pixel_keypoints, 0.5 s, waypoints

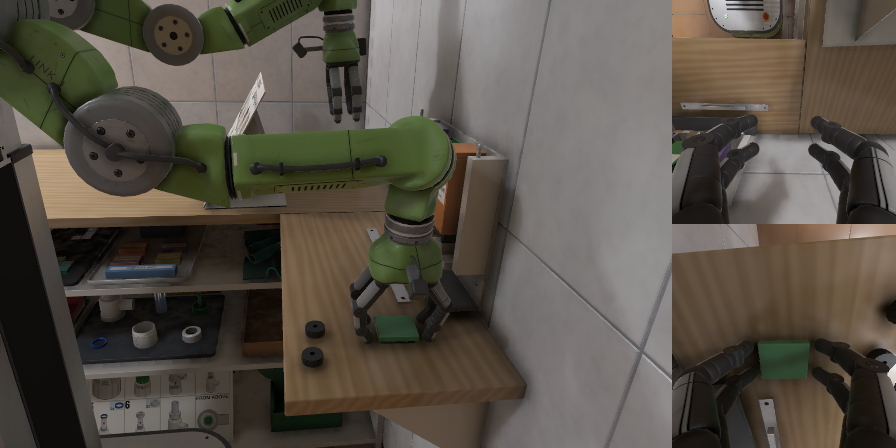R 85 142 650, -3 87 50, -100 1 -8, 66, tips 18 -41 146, 18 41 146, -18 41 146, -18 -41 146. L 17 -226 931, 7 91 40, -11 -40 91, 58, tips 18 37 146, 18 -37 146, -18 -37 146, -18 38 147. Base. Camera 404, 2 -92 -40

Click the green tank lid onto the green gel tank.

R568543500585648499533651500t500507501i500495501m500490500r500510500 L503236500505326497510336503t500500500i500500500m500500500r500500500 B500500500
